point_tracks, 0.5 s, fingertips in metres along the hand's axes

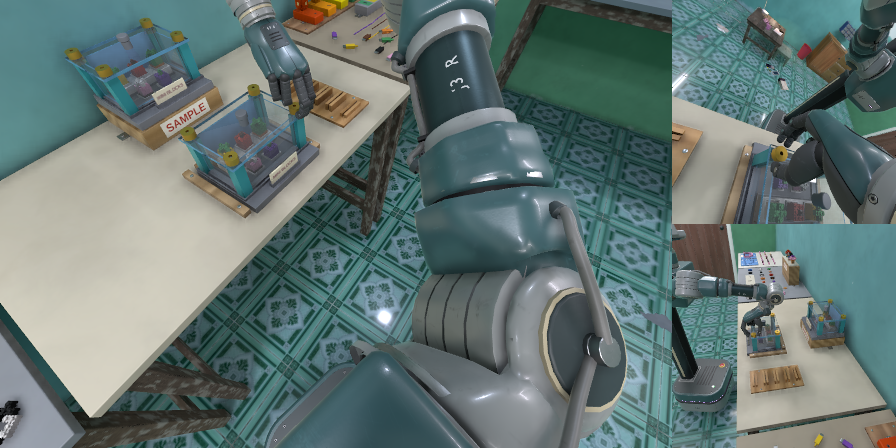R -80 -232 551, -1 55 83, 64 64 -42, 30, tips 15 24 125, 23 69 125, 7 69 126, -10 40 66, -21 39 59. Base. Head -41 57. Camera 455, 0 -54 -84
0: (285.5, 35.8, 0.451)
1: (286.7, 98.0, 0.561)
2: (301.7, 109.9, 0.540)
3 thumb: (0.015, 0.024, 0.125)
4 index: (0.023, 0.069, 0.125)
5 middle: (0.007, 0.069, 0.126)
6 ring: (-0.010, 0.040, 0.066)
7 little: (-0.021, 0.039, 0.059)
base: (0.000, 0.000, 0.000)
head: (-0.714, 0.991)

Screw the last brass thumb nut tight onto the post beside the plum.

0: (285.3, 34.5, 0.449)
1: (290.6, 99.6, 0.555)
2: (297.1, 106.1, 0.544)
3 thumb: (0.016, 0.036, 0.123)
4 index: (0.023, 0.062, 0.125)
5 middle: (0.006, 0.062, 0.125)
6 ring: (-0.010, 0.040, 0.065)
7 little: (-0.021, 0.040, 0.058)
